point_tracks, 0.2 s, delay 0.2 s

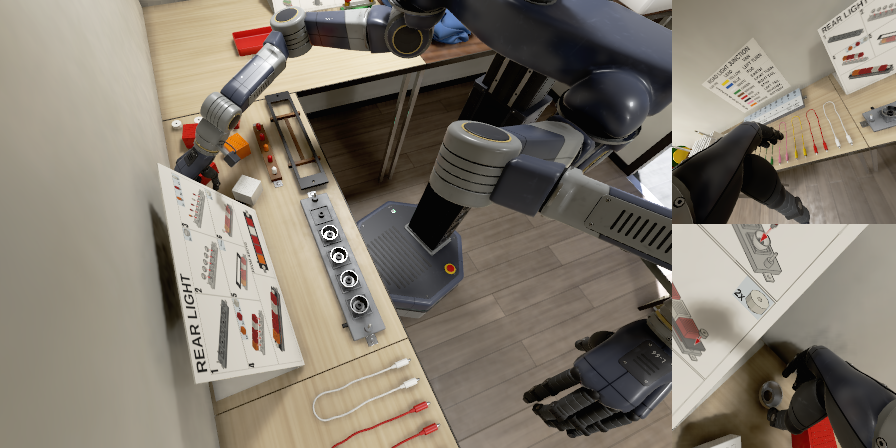R -351 -84 885, -4 49 87, -85 45 -29, 32, tips 15 15 124, 15 79 125, 6 43 74, -10 40 66, -21 39 59. L 311 206 465, -4 49 87, 79 -52 33, 96, tips 15 12 123, 21 -106 124, 4 -106 125, -13 -107 122, -28 -104 102. Base. Camera 792, 4 -49 -87
0: (186.7, 161.8, 0.781)
1: (211.7, 187.2, 0.893)
2: (192.9, 195.4, 0.878)
3: (0.015, 0.015, 0.124)
4: (0.015, 0.079, 0.125)
5: (0.006, 0.043, 0.074)
6: (-0.010, 0.040, 0.066)
7: (-0.021, 0.039, 0.059)
10: (628.4, 359.5, 0.360)
11: (582.0, 344.5, 0.484)
12: (534.2, 400.1, 0.446)
13: (0.015, 0.012, 0.123)
14: (0.021, -0.106, 0.124)
15: (0.004, -0.106, 0.125)
16: (-0.013, -0.107, 0.122)
17: (-0.028, -0.104, 0.102)
base: (0.000, 0.000, 0.000)

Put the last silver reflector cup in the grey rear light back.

0: (187.1, 162.2, 0.780)
1: (211.9, 187.6, 0.892)
2: (193.2, 195.8, 0.877)
3: (0.015, 0.014, 0.124)
10: (628.0, 359.8, 0.360)
11: (581.8, 344.7, 0.484)
12: (533.9, 400.3, 0.446)
